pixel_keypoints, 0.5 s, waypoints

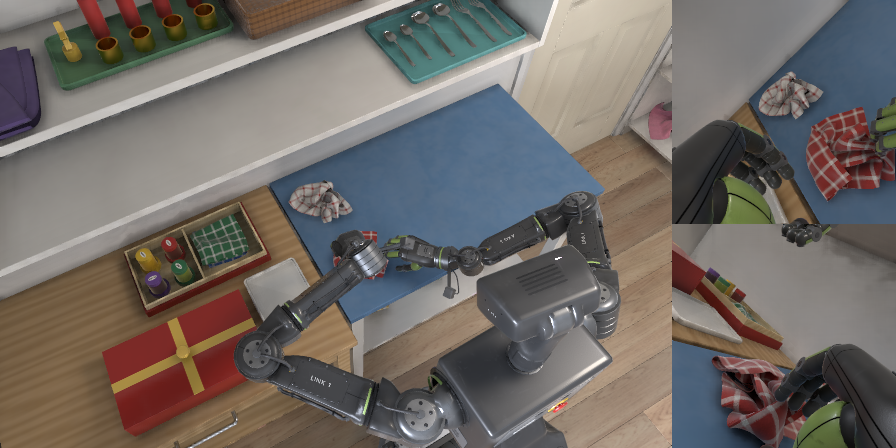R 157 109 1546, -54 28 79, -78 -53 -34, 40, tips 15 19 124, 21 74 125, 4 74 125, -13 75 122, -27 77 109. L 52 90 1372, 4 54 84, 33 79 -52, 35, tips 15 -22 124, 21 -72 126, 4 -72 126, -13 -72 122, -27 -74 110. Base. Camera 2206, -4 -54 -84

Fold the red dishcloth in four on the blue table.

R569535504555562504541550511t500500500l500500500 L519516500524566500516539500t500500500l500500500 B500500500
